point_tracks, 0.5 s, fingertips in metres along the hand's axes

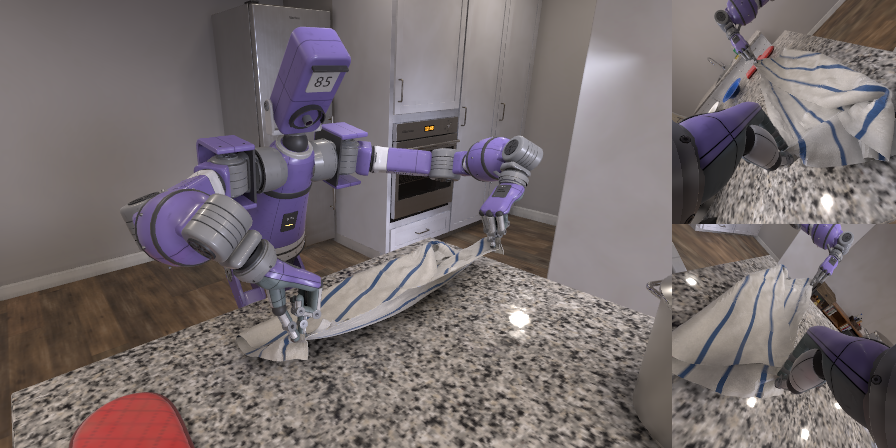R -59 170 642, 11 97 21, 79 -21 57, 0, tips 15 40 125, 16 53 126, 7 45 63, -10 43 56. L 379 42 964, 12 97 22, 78 -23 58, 0, tips 15 -39 125, 16 -53 126, 6 -45 63, -10 -43 56. Camera 476, -2 -94 -34
0: (287.4, 258.2, 0.616)
1: (292.2, 332.4, 0.636)
2: (302.9, 327.8, 0.648)
3 thumb: (0.015, 0.040, 0.125)
4 index: (0.016, 0.053, 0.126)
5 middle: (0.007, 0.045, 0.063)
6 ring: (-0.010, 0.043, 0.056)
10: (492.2, 191.3, 0.938)
11: (496.0, 239.7, 0.970)
12: (491.4, 241.9, 0.959)
13 thumb: (0.015, -0.039, 0.125)
14 index: (0.016, -0.053, 0.126)
15 middle: (0.006, -0.045, 0.063)
16 ring: (-0.010, -0.043, 0.056)

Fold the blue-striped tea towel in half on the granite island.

0: (273.0, 207.1, 0.608)
1: (283.6, 286.0, 0.612)
2: (295.0, 282.2, 0.623)
3 thumb: (0.017, 0.058, 0.118)
4 index: (0.020, 0.034, 0.119)
6 ring: (-0.010, 0.042, 0.056)
10: (484.0, 157.9, 0.927)
11: (496.3, 207.8, 0.944)
12: (491.8, 209.7, 0.932)
13 thumb: (0.017, -0.061, 0.116)
14 index: (0.020, -0.031, 0.117)
15 middle: (0.006, -0.044, 0.063)
